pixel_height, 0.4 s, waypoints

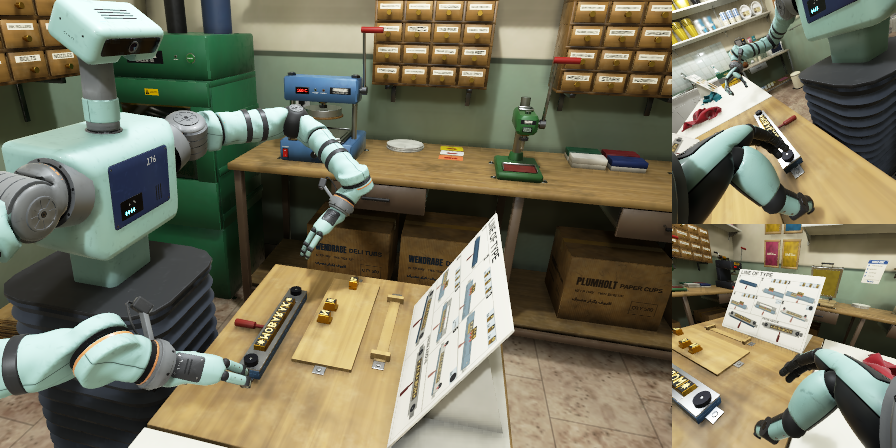R -172 512 568, 10 79 61, 99 0 -17, 60, tips 12 3 104, 19 75 105, 6 76 105. L -54 523 1040, -37 92 14, 35 -1 94, 60, tips 13 -3 104, 20 -76 106, 5 -76 105. Base. Camera 631, 1 40 92, 100 -1 0

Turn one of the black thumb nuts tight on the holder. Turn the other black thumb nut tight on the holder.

R221374119500500500501t500500500i500500500m500500500 L316238116498407519500t500500500i500500500m500500500 B500500500
